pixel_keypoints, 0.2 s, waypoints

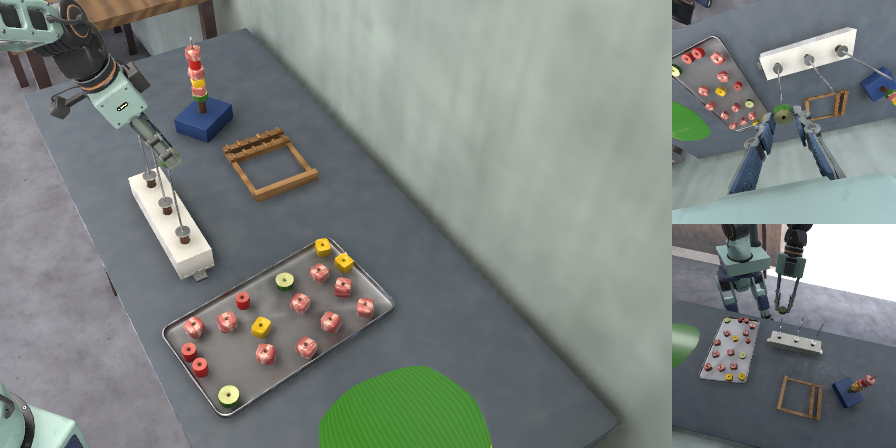R -288 -124 1157, 32 50 80, -52 -62 59, 33. Base. Camera 1042, 1 -68 -73

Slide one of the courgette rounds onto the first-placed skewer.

R287322500332403502321378499 B500500500
